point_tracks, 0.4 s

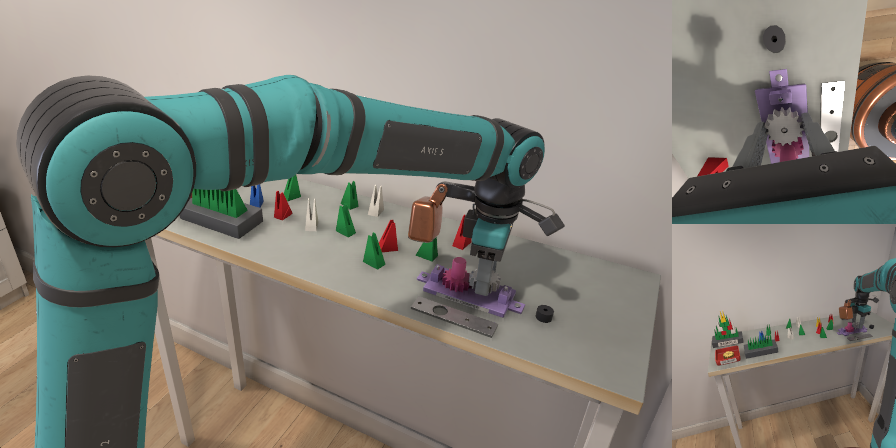R 248 88 902, 1 85 52, -41 48 -78, 48. Camera 587, -1 -86 -52
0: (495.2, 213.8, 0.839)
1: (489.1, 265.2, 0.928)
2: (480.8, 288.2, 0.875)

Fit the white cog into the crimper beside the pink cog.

0: (494.3, 220.0, 0.845)
1: (487.3, 272.4, 0.930)
2: (480.4, 291.7, 0.885)
